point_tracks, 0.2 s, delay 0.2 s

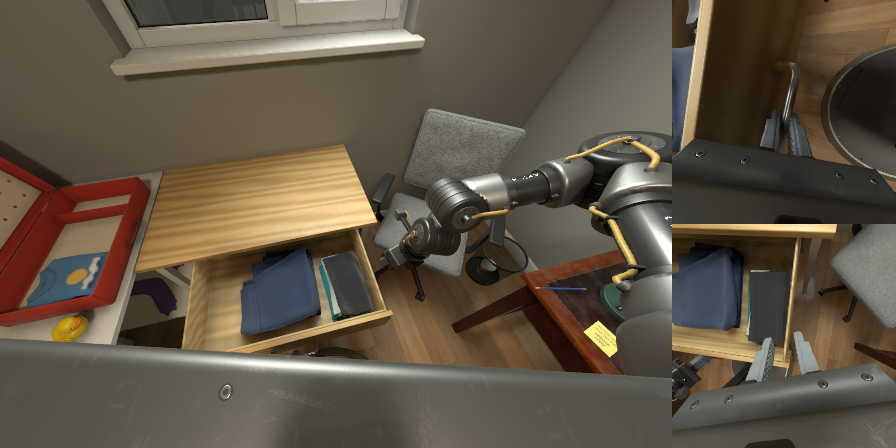R 153 98 641, -21 35 91, 84 -41 35, 29. L -129 431 727, 21 -4 98, 20 98 -1, 12. Base. Head 3 54. Camera 890, 0 -58 -81
0: (410.2, 246.8, 0.532)
1: (382.0, 261.3, 0.633)
2: (394.9, 253.5, 0.650)
10: (278.5, 383.1, 0.609)
11: (296.3, 360.8, 0.727)
12: (294.4, 351.1, 0.727)
base: (0.000, 0.000, 0.000)
head: (0.052, 0.948)

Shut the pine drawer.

0: (410.1, 246.7, 0.532)
1: (381.9, 261.2, 0.633)
2: (394.8, 253.4, 0.650)
10: (278.4, 376.3, 0.620)
11: (295.4, 353.0, 0.737)
12: (294.2, 347.1, 0.737)
head: (0.049, 0.950)
